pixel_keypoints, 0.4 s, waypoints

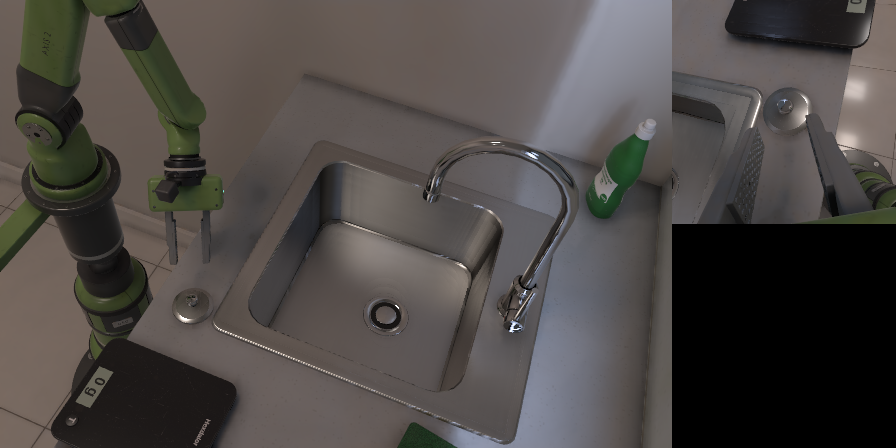R -233 61 1015, 1 98 20, -99 3 -13, 40. Camera 1827, 8 -61 -79

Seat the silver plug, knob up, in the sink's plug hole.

R353511510
